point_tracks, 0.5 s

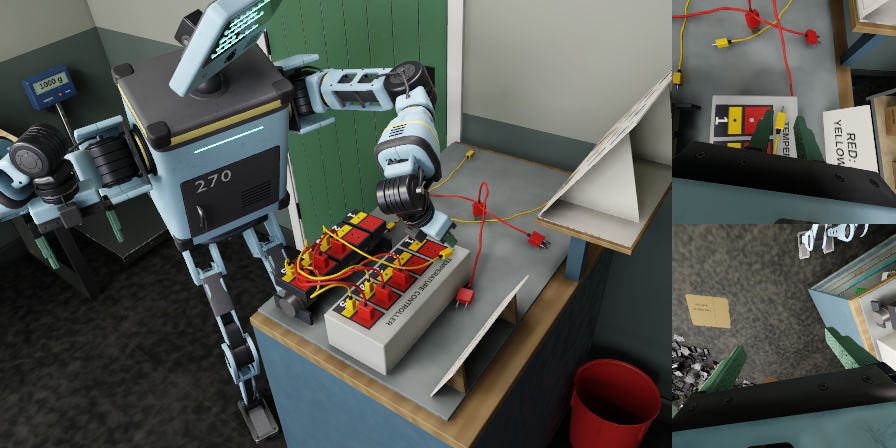R -464 44 1067, 11 79 60, 85 -39 36, 110. L 230 29 1215, 54 40 74, 62 41 -67, 30. Base. Camera 936, -11 -79 -60
0: (60.3, 193.4, 0.995)
1: (50.3, 260.9, 1.044)
2: (120.3, 232.5, 1.091)
10: (419.1, 213.1, 1.126)
11: (452.2, 241.7, 1.199)
12: (434.8, 231.7, 1.232)
base: (0.000, 0.000, 0.000)

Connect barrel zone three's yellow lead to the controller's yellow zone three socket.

0: (60.3, 193.6, 0.995)
1: (50.3, 261.1, 1.044)
2: (120.3, 232.7, 1.091)
10: (417.8, 230.6, 1.149)
11: (451.7, 255.6, 1.221)
12: (434.8, 245.1, 1.254)
base: (0.000, 0.000, -0.001)
